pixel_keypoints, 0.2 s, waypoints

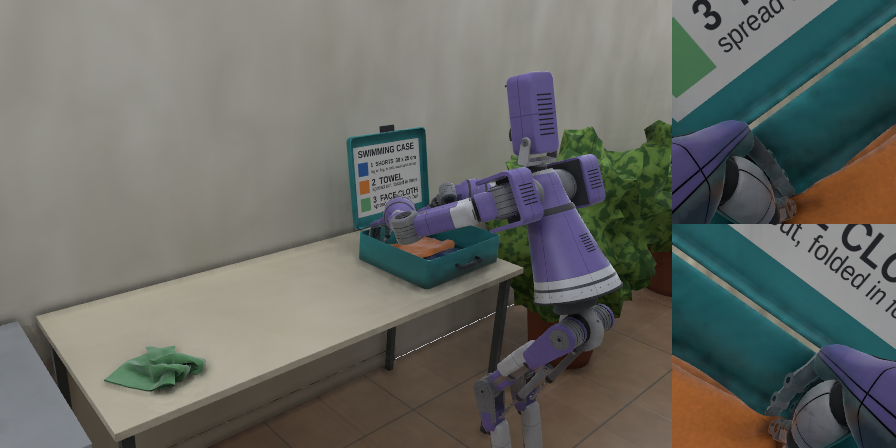R 370 35 2508, -3 94 33, -63 -27 72, 0, tips 18 44 122, 27 55 126, 5 54 124, -12 50 122. L 183 83 2356, -2 94 33, 64 27 -72, 0, tips 14 -43 122, 19 -59 125, 4 -55 124, -13 -53 121. Base. Camera 922, 3 -94 -33

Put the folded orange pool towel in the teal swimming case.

R586473501t501525487i493483492m500492497r500501500 L545489502t504476488i501519492m501507497r500500500 B500500500
